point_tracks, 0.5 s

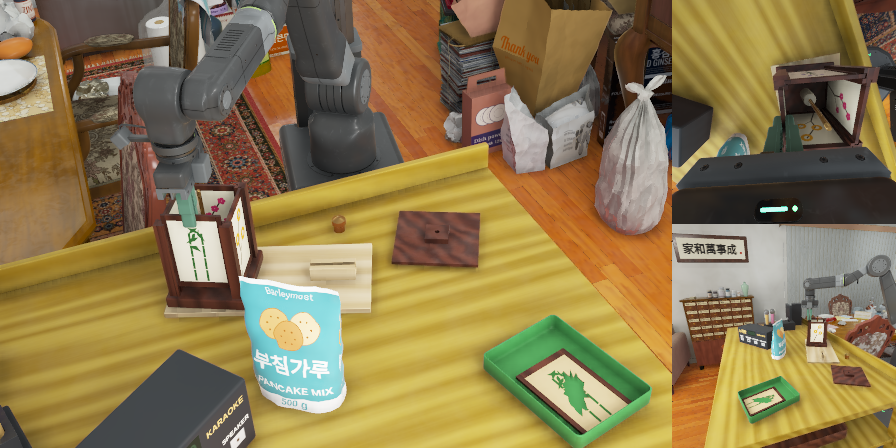R -233 -11 1439, 7 80 60, 13 -60 79, 4. Camera 1906, -8 -80 -60
0: (176.1, 153.0, 1.367)
1: (187.2, 221.0, 1.429)
2: (191.2, 211.9, 1.448)

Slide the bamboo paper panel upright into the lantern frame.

0: (178.5, 163.0, 1.378)
1: (189.1, 230.3, 1.440)
2: (193.2, 220.7, 1.460)
